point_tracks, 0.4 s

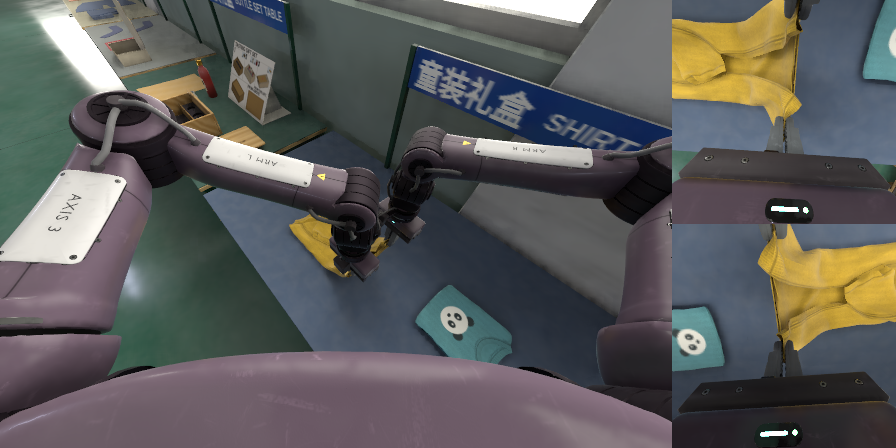R 149 45 621, -3 59 81, -65 -63 43, 4. L 44 116 570, 6 53 85, 65 63 -43, 3. Base. Head 0 54. Camera 693, 0 -58 -82
0: (400.2, 211.9, 0.524)
1: (391.9, 242.1, 0.616)
2: (385.5, 236.4, 0.626)
10: (352.6, 248.3, 0.468)
11: (355.2, 271.8, 0.565)
12: (349.1, 265.4, 0.575)
base: (0.000, 0.000, 0.000)
head: (0.002, 0.949)

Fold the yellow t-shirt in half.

0: (398.4, 208.1, 0.523)
1: (390.0, 238.6, 0.615)
2: (384.6, 233.9, 0.623)
10: (350.2, 244.1, 0.467)
11: (353.1, 268.2, 0.564)
12: (347.7, 262.6, 0.573)
